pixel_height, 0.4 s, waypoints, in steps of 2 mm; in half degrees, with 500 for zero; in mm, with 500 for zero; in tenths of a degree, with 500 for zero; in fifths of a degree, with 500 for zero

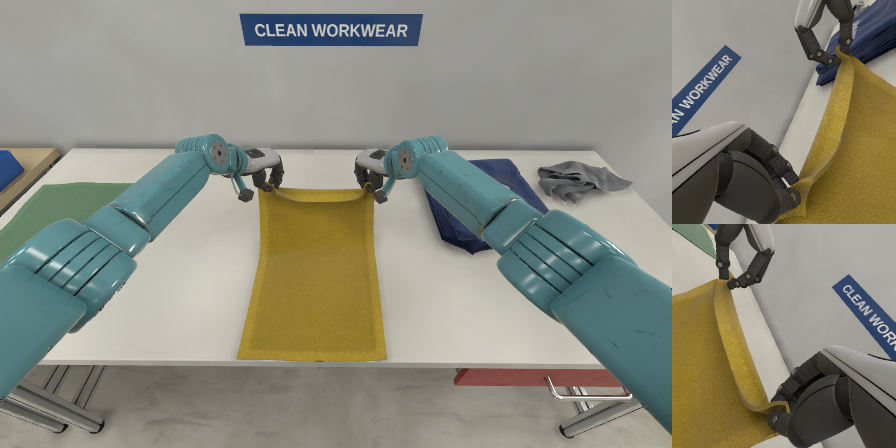R 76 482 591, 0 97 26, -56 -22 80, 1, tips 15 41 122, 21 57 124, 5 57 123. L -153 481 594, 1 96 26, -58 22 -78, 2, tips 15 -39 123, 22 -56 125, 4 -57 125. Base. Head 0 46. Camera 1446, 0 72 70, 100 0 0

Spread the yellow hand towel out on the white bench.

R366194471500500500499t501509497i500493497m499499500 L270192471500500500498t502488496i499509496m500503499 B500500500 E500502
